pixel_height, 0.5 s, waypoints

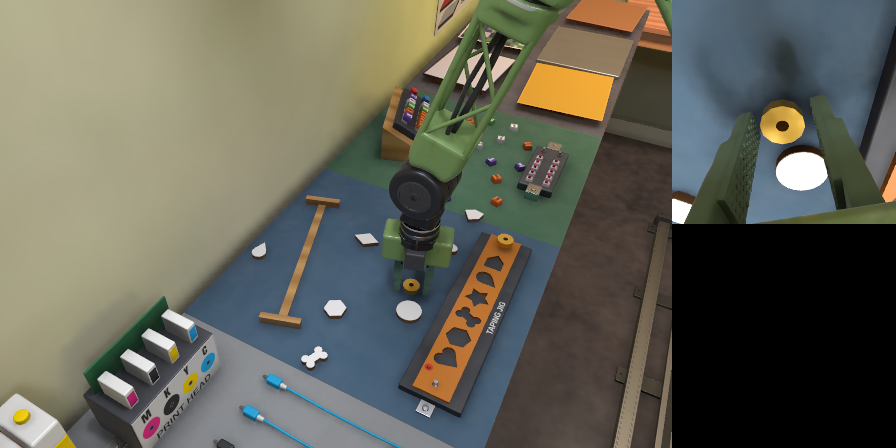R 131 747 660, 0 100 0, 98 0 -22, 40. Base. Camera 753, 0 67 74, 100 1 0

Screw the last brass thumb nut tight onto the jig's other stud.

R410288006500500500460 B500500500
